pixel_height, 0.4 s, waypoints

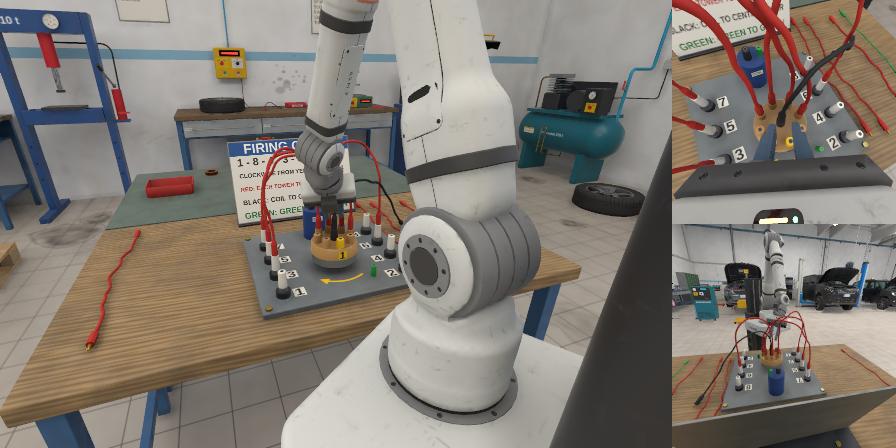R -5 303 751, 10 78 62, 99 -12 -2, 22. Base. Camera 475, 0 40 91, 100 0 0

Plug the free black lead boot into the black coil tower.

R337211175498466473505 B500500500
